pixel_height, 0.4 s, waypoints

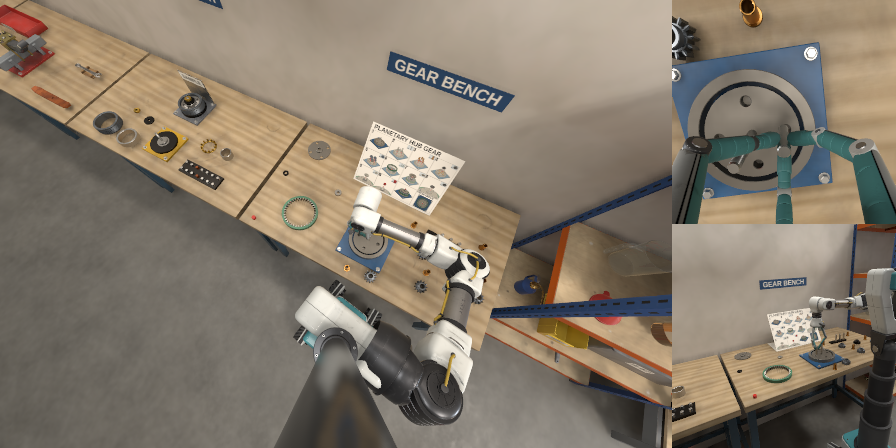R 103 1027 365, 0 100 -1, -39 1 92, 9, tips 0 -11 199, 9 5 200, -9 6 199. Base. Camera 1122, 0 93 36, 100 0 0

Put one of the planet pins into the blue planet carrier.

R359230092501500500491t500510496i486492494m515492494
